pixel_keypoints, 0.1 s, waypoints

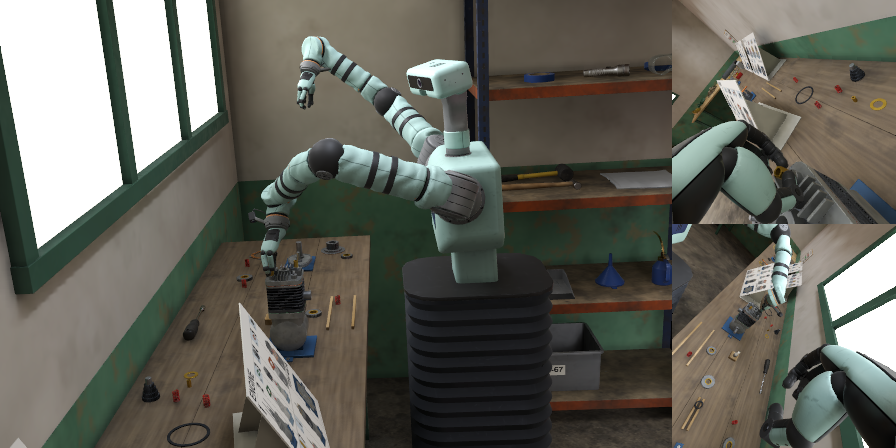R -93 -360 2443, -2 95 31, -39 28 -88, 12, tips 14 22 91, 14 57 92, 6 36 63. L -164 127 1974, 6 96 28, 16 -28 95, 0, tips 16 -31 90, 15 -50 91, 6 -37 55. Base. Camera 886, -7 -96 -28

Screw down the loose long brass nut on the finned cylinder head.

R469270499472326501466329498t499498500m500500499 L430507498439572498430576499t501488493i501507496m500500498 B500499500
